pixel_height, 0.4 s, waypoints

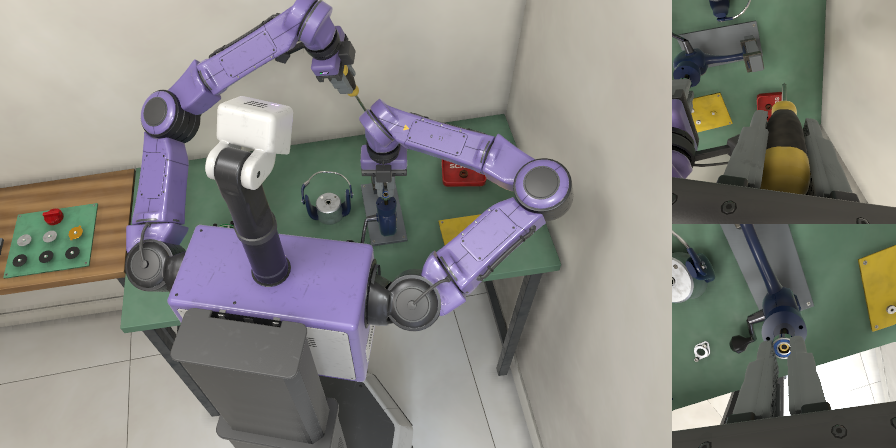R 7 1092 855, 0 100 0, 100 0 -7, 13. L -63 883 984, 25 94 24, 17 -29 94, 30. Base. Camera 1281, -8 82 57, 100 9 0

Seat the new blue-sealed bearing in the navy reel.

R385194166 L345079398500500500471 B500500500
